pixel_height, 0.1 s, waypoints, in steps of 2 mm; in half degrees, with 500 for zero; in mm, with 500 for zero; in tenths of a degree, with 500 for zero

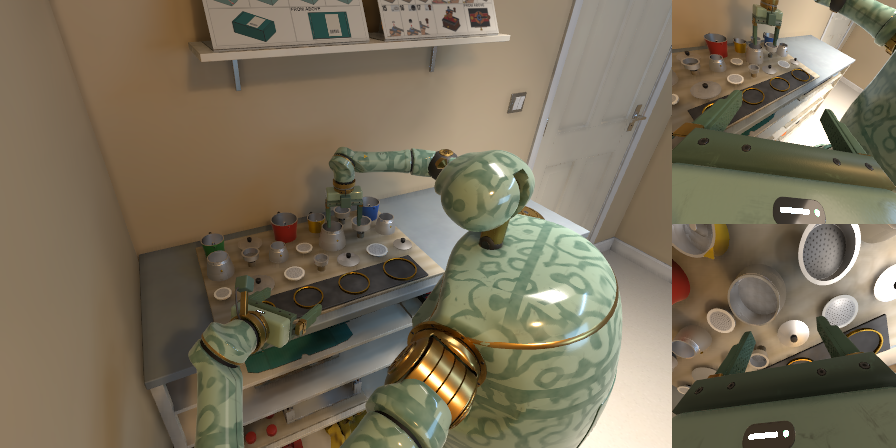R 27 656 1051, 1 100 -1, 99 -1 11, 86. L -91 547 571, 41 32 85, 90 -2 -43, 110. Base. Camera 1637, 0 53 85, 100 0 0

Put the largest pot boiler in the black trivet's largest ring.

R330220484501500501500 L289301545500500499500
